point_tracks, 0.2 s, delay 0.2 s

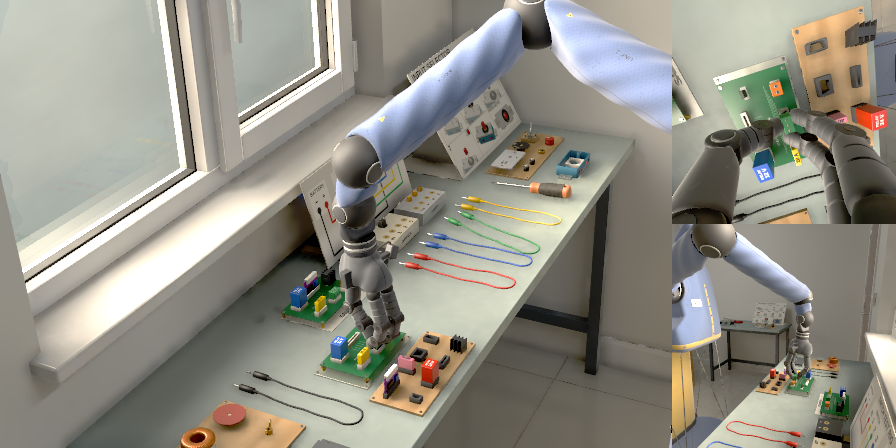R 70 205 1892, 15 89 43, 64 25 -73, 1, tips 0 -11 175, 15 16 178, -15 9 176. Camera 1110, -6 -89 -46
0: (364.3, 276.9, 1.841)
1: (369.2, 331.4, 1.899)
2: (376.6, 335.0, 1.884)
3: (0.000, -0.011, 0.175)
4: (0.015, 0.016, 0.178)
5: (-0.015, 0.009, 0.176)

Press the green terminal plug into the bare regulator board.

0: (364.3, 279.9, 1.844)
1: (369.4, 334.3, 1.902)
2: (376.5, 337.8, 1.888)
3: (0.000, 0.015, 0.161)
4: (0.015, -0.008, 0.167)
5: (-0.015, -0.007, 0.168)
